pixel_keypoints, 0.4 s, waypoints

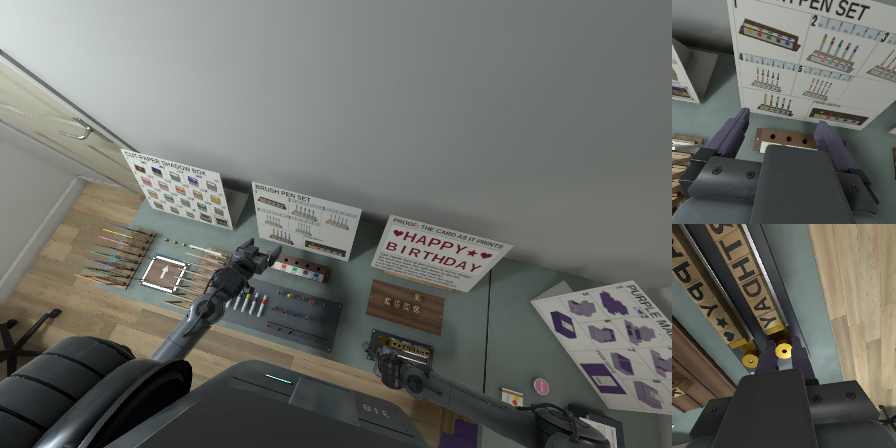R 170 504 858, 0 32 95, -46 84 -28, 23. L -250 79 792, 18 -38 91, 96 25 -8, 94. Base. Camera 1005, 0 -31 -95

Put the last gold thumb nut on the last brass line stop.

R550707504546691499540696508 L411560500
